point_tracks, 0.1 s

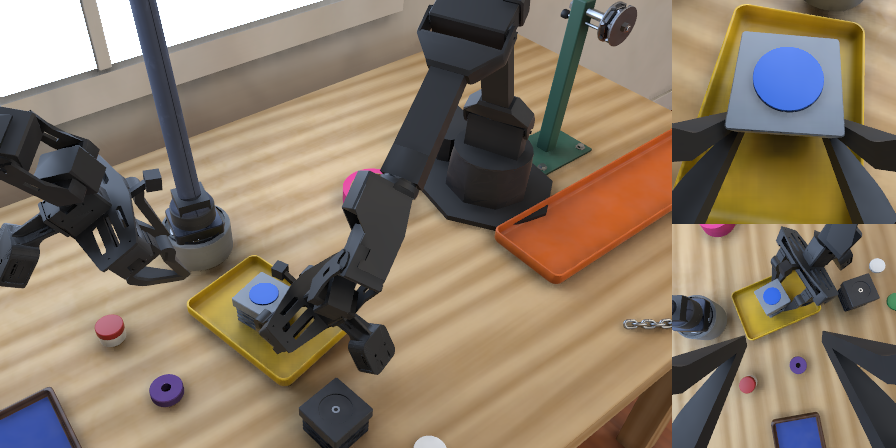R -178 31 708, 43 48 77, 48 60 -64, 65. L -75 124 878, -50 36 79, 57 -55 61, 57. Camera 699, 1 -74 -67
0: (85.2, 193.9, 0.616)
1: (153.8, 227.8, 0.736)
2: (179.3, 278.8, 0.681)
10: (322.0, 291.8, 0.783)
11: (295.3, 299.2, 0.901)
12: (258.9, 336.7, 0.855)

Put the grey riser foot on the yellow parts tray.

10: (322.0, 291.8, 0.783)
11: (297.4, 297.1, 0.904)
12: (256.6, 339.0, 0.852)
